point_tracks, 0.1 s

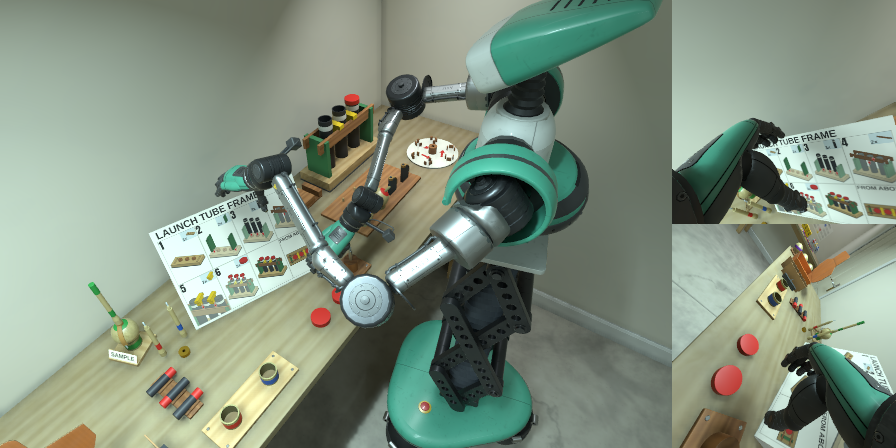R -17 108 1227, -18 54 82, -70 52 -49, 70, tips 15 4 124, 21 90 126, 4 89 126, -13 90 122, -27 92 108. L -220 -67 1098, -6 55 83, 83 48 -27, 93, tips 15 7 124, 21 -100 125, 4 -101 125, -12 -101 122, -28 -101 104. Base. Camera 1057, -6 -71 -70
0: (336.6, 240.1, 1.129)
1: (340.0, 253.2, 1.249)
2: (317.0, 271.7, 1.205)
3: (0.015, 0.004, 0.124)
4: (0.021, 0.090, 0.126)
5: (0.004, 0.089, 0.126)
6: (-0.013, 0.090, 0.122)
7: (-0.027, 0.092, 0.108)
10: (240.1, 163.7, 0.998)
11: (264.1, 206.8, 1.083)
12: (228.4, 185.5, 1.113)
13: (0.015, 0.007, 0.124)
14: (0.021, -0.100, 0.125)
15: (0.004, -0.101, 0.125)
16: (-0.012, -0.101, 0.122)
17: (-0.028, -0.101, 0.104)
base: (0.000, 0.000, 0.000)

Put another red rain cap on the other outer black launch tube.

0: (336.3, 260.3, 1.125)
1: (336.0, 271.6, 1.246)
2: (317.1, 293.7, 1.193)
7: (-0.027, 0.091, 0.108)
10: (239.9, 164.0, 0.997)
11: (264.0, 207.0, 1.082)
12: (228.3, 185.6, 1.112)
14: (0.021, -0.101, 0.125)
